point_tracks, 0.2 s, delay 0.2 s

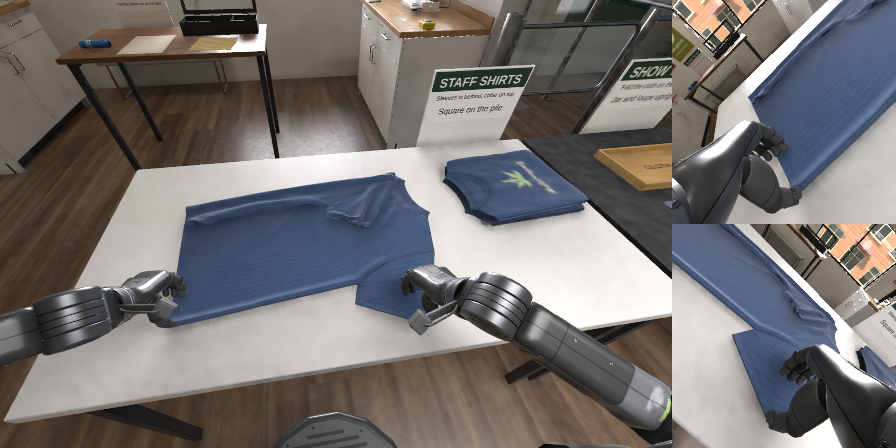R 170 169 594, -1 66 75, -31 -72 62, 52, tips 15 13 124, 21 80 125, 4 80 125, -12 81 122, -27 83 110. L -339 173 584, -1 66 75, 7 75 -66, 52, tips 15 -14 124, 21 -80 125, 4 -81 125, -13 -80 121, -28 -82 109. Base. Head -9 46. Camera 589, 1 -67 -74
0: (430.2, 272.9, 0.504)
1: (423.8, 318.1, 0.572)
2: (407.1, 287.9, 0.616)
3: (0.015, 0.013, 0.124)
4: (0.021, 0.080, 0.125)
5: (0.004, 0.080, 0.125)
6: (-0.012, 0.081, 0.122)
7: (-0.027, 0.083, 0.110)
10: (143.5, 276.4, 0.494)
11: (167.2, 322.8, 0.561)
12: (178.0, 290.4, 0.608)
13: (0.015, -0.014, 0.124)
14: (0.021, -0.080, 0.125)
15: (0.004, -0.081, 0.125)
16: (-0.013, -0.080, 0.121)
17: (-0.028, -0.082, 0.109)
base: (0.000, 0.000, 0.000)
head: (-0.151, 0.798)

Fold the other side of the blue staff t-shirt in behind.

0: (429.2, 278.0, 0.511)
1: (422.8, 321.9, 0.580)
2: (406.6, 292.0, 0.624)
3: (0.015, 0.013, 0.125)
4: (0.021, 0.079, 0.125)
10: (146.6, 282.0, 0.501)
11: (169.6, 327.2, 0.568)
12: (180.1, 294.6, 0.615)
16: (-0.013, -0.081, 0.121)
17: (-0.028, -0.083, 0.109)
head: (-0.153, 0.798)
